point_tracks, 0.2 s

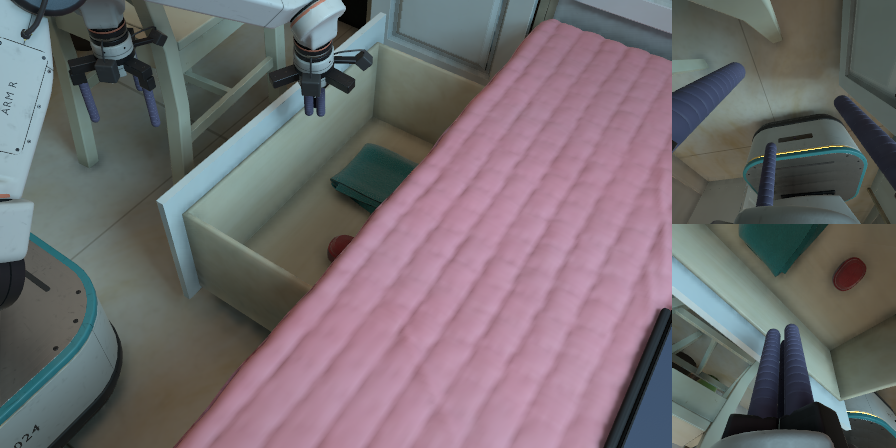R -39 -216 1178, -1 47 88, 82 51 -26, 8. L -391 -222 1201, -3 64 77, 82 45 -34, 116. Camera 1179, 2 -64 -77
0: (312.8, 62.6, 1.072)
1: (308.2, 103.6, 1.182)
2: (320.5, 110.6, 1.174)
10: (113.8, 53.2, 1.108)
11: (155.1, 120.6, 1.177)
12: (104.3, 92.8, 1.224)

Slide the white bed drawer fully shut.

0: (299.4, 45.1, 1.084)
1: (295.0, 86.3, 1.194)
2: (303.5, 91.5, 1.190)
10: (113.8, 53.2, 1.108)
11: (155.1, 120.5, 1.177)
12: (104.3, 92.8, 1.224)
